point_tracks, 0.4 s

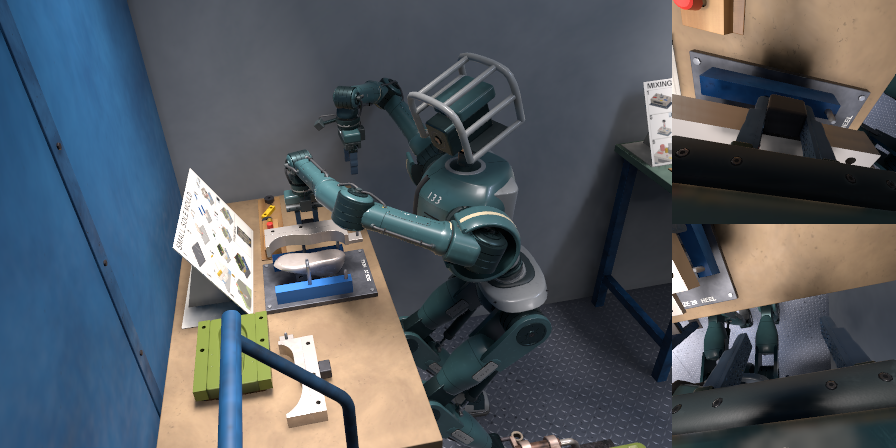R 45 -182 1657, 8 83 55, -19 -53 82, 78. L -80 10 1605, 9 86 51, 99 -15 8, 35. Base. Camera 1818, -8 -83 -55
0: (347.5, 125.7, 1.590)
1: (353.6, 170.0, 1.617)
2: (346.8, 155.7, 1.697)
10: (302.5, 190.1, 1.545)
11: (316.8, 225.2, 1.608)
12: (298.2, 228.0, 1.603)
base: (0.000, 0.000, 0.000)

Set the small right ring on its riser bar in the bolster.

0: (347.7, 125.7, 1.590)
1: (353.8, 170.0, 1.616)
2: (346.9, 155.6, 1.697)
10: (302.7, 192.2, 1.550)
11: (311.1, 228.3, 1.610)
12: (304.3, 229.4, 1.608)
